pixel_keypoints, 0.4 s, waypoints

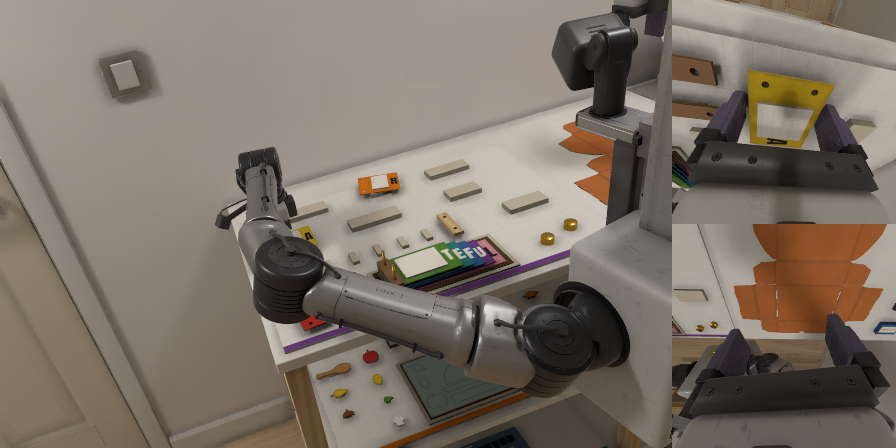R 604 -377 1179, 16 83 53, 86 -38 33, 94. L -116 37 1214, 16 83 53, -29 -47 83, 86. Base. Camera 684, -16 -83 -53

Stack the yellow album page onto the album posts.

R804134500 L430450499438508495448541503 B500500500
